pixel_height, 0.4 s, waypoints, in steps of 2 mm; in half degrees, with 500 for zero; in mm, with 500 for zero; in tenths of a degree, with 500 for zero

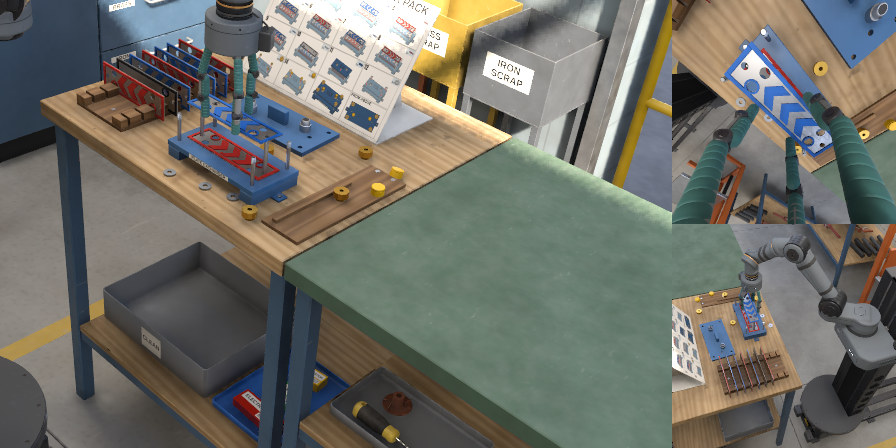R -113 830 1532, 0 100 0, 67 0 74, 78. Base. Camera 1812, 6 57 82, 100 -10 0

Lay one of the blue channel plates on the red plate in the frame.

R228124481500500500490
